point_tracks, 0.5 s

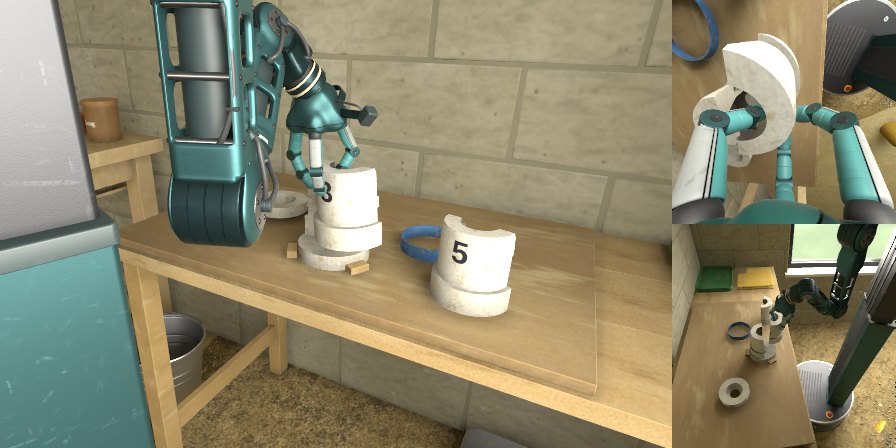R -23 -67 734, 6 88 47, -90 25 -36, 28, tips 0 -27 151, 17 10 150, -18 10 150. Base. Camera 412, 2 -92 -38
0: (315.5, 109.0, 0.677)
1: (334.2, 179.1, 0.742)
2: (307.5, 185.5, 0.725)
3: (0.000, -0.027, 0.151)
4: (0.017, 0.010, 0.150)
5: (-0.018, 0.010, 0.150)
base: (0.000, 0.000, 0.000)

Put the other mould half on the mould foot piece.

0: (307.2, 123.3, 0.700)
1: (312.1, 187.9, 0.775)
2: (296.9, 193.2, 0.755)
3: (0.000, -0.006, 0.141)
4: (0.010, -0.004, 0.144)
5: (-0.009, -0.007, 0.141)
